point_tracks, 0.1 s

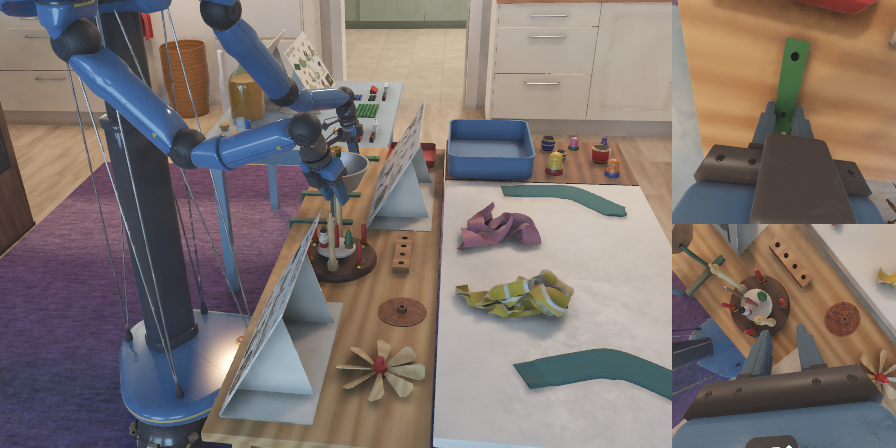R 0 -67 1667, 31 62 72, 78 28 -57, 35. L 70 -250 2538, 19 88 44, -17 47 -87, 26. Base. Camera 999, -4 -88 -47
0: (319.1, 160.9, 1.580)
1: (326.3, 192.3, 1.683)
2: (344.2, 198.1, 1.651)
10: (348.2, 123.9, 2.485)
11: (353.1, 157.1, 2.518)
12: (354.9, 152.3, 2.558)
base: (0.000, 0.000, 0.000)

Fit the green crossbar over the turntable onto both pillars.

0: (319.1, 160.9, 1.580)
1: (326.3, 192.3, 1.683)
2: (344.2, 198.2, 1.651)
10: (348.2, 122.5, 2.483)
11: (353.5, 155.3, 2.519)
12: (354.7, 151.4, 2.552)
